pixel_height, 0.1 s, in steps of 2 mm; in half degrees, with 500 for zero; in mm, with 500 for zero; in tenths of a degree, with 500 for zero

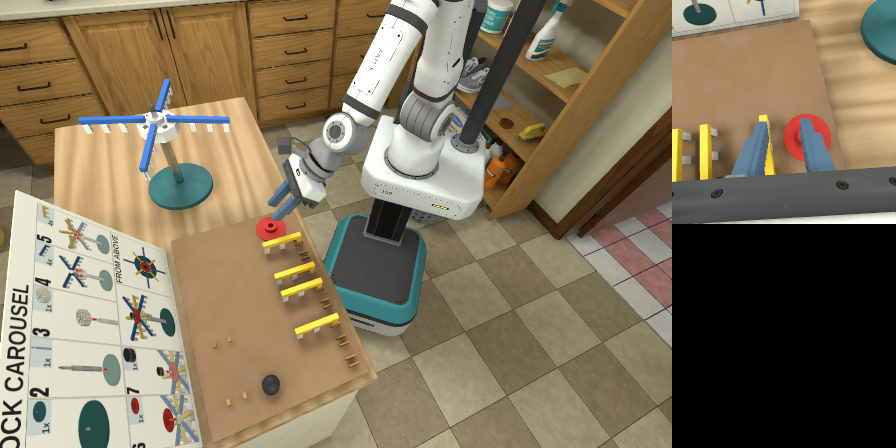R -77 599 487, -59 78 -20, -33 -1 94, 30. Base. Camera 1605, 7 80 60, 100 -9 0

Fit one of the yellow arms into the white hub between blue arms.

R286220488500491499500 B500500500
